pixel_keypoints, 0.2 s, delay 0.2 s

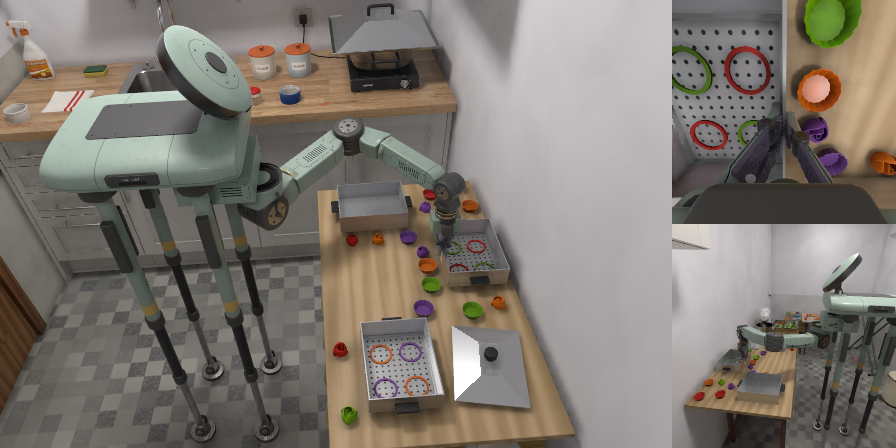R 330 81 1609, 4 75 66, -100 6 0, 3. Base. Camera 1311, -4 -75 -66

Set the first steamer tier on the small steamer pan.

R606482489605526489601526489
